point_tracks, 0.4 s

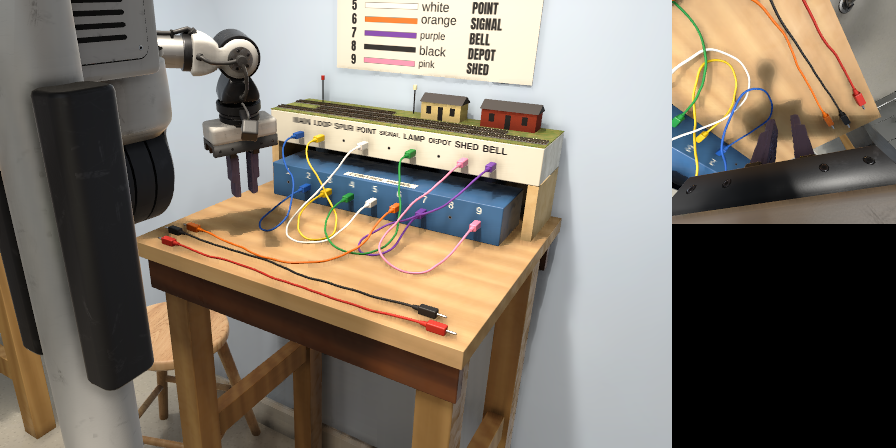R -156 -63 985, -1 87 50, -85 26 -47, 20. Base. Camera 407, 1 -92 -38
0: (238.6, 118.6, 0.925)
1: (254.1, 183.3, 0.994)
2: (232.7, 188.5, 0.975)
base: (0.000, 0.000, 0.000)

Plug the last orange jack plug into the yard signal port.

0: (200.7, 122.3, 0.948)
1: (215.0, 187.6, 1.011)
2: (196.3, 193.6, 0.983)
